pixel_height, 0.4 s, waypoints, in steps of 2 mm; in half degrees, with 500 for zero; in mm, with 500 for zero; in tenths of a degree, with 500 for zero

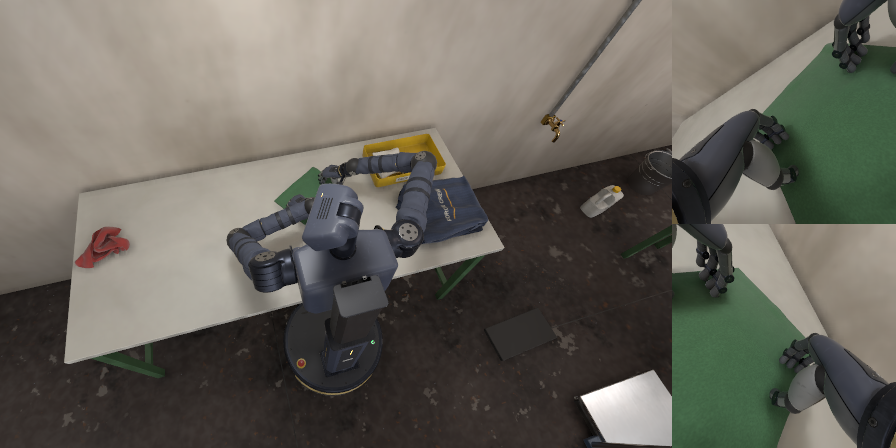R 26 1353 992, -4 100 2, -89 -4 46, 43, tips 15 19 124, 21 76 125, 4 77 125, -13 75 122, -28 77 109. L -95 1353 846, -2 100 3, 60 4 -80, 44, tips 15 -18 124, 21 -76 125, 4 -77 125, -13 -75 122, -28 -77 109. Base. Camera 2170, 4 87 50, 100 -5 0

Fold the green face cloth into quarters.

R327185407500500500475t501516498i500490499m500493498r500493500l500493500 L300210406500500500475t501484498i500510500m500507499r500507500l500507500 B500500500
